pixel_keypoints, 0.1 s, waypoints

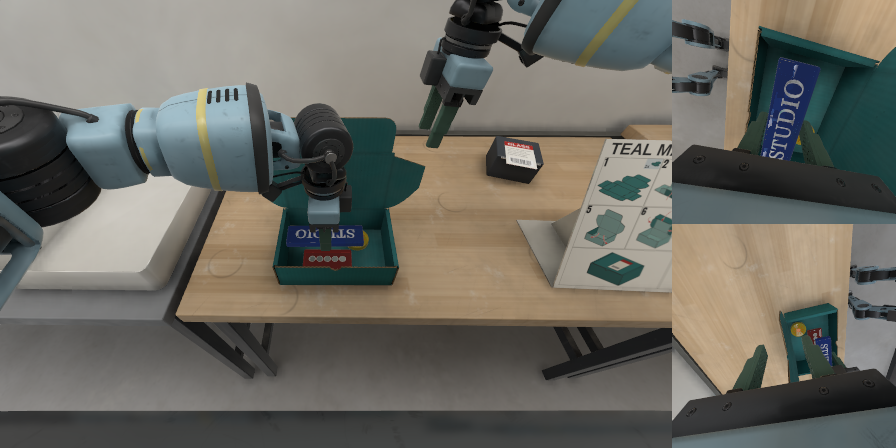R 163 -161 451, -11 64 76, 0 76 -64, 49. L -19 19 512, 0 64 77, -1 -77 64, 45. Base. Head 0 50. Camera 1317, 0 -64 -77

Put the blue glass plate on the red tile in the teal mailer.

R625243499 L487454526489502517489538526 B500500500 E500498
